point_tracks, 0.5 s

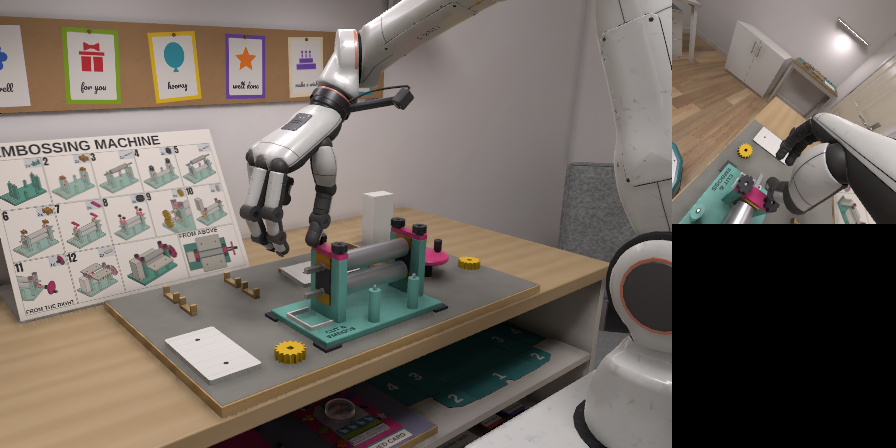R -60 19 888, -3 97 24, -74 14 -66, 37, tips 29 41 175, 33 100 178, 8 100 177, -14 57 94, -30 56 85. Base. Camera 415, 2 -96 -27
0: (295.4, 154.3, 0.859)
1: (309.4, 232.8, 0.907)
2: (278.7, 238.9, 0.869)
3: (0.029, 0.041, 0.175)
4: (0.033, 0.100, 0.178)
5: (0.008, 0.100, 0.177)
6: (-0.014, 0.057, 0.094)
7: (-0.030, 0.056, 0.085)
base: (0.000, 0.000, 0.000)

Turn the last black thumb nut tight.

0: (306.1, 152.5, 0.880)
1: (320.5, 228.8, 0.931)
2: (287.2, 235.5, 0.888)
3: (0.016, 0.032, 0.176)
7: (-0.030, 0.056, 0.084)
